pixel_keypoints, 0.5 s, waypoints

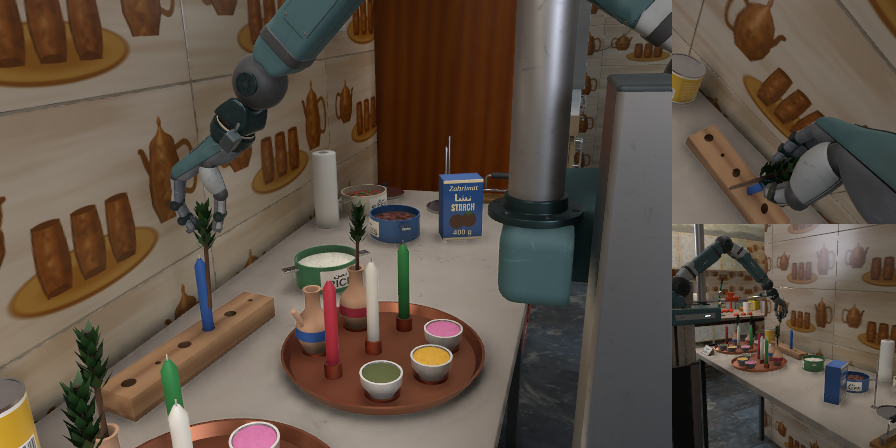R -201 -2 889, 7 93 35, -94 -6 33, 26, tips 14 26 125, 25 66 126, 7 67 126. Base. Camera 529, -5 -95 -32

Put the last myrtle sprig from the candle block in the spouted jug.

R455329526475441532458440529t500504499i500498499m500499500 B500500500
